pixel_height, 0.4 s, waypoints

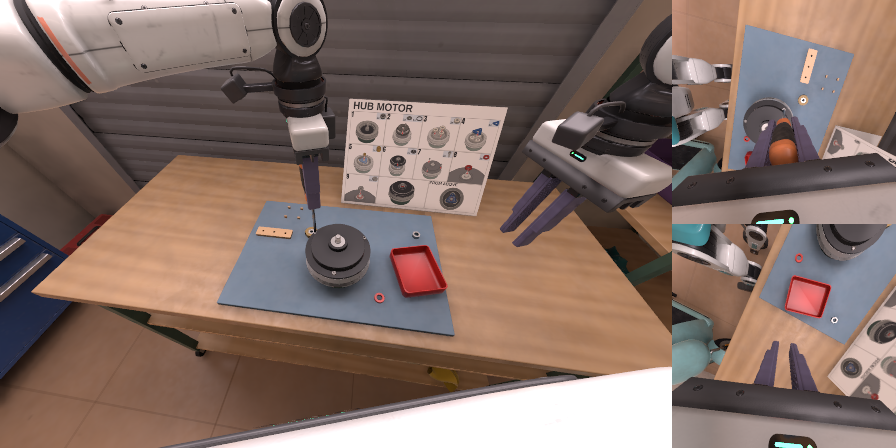R 311 300 241, -1 100 0, -22 0 98, 20. L -47 298 332, 0 100 0, -24 0 97, 29. Base. Head -8 49. Camera 510, 0 75 66, 100 0 0

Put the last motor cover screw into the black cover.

R516232210 L311197207500500500471 B500500500
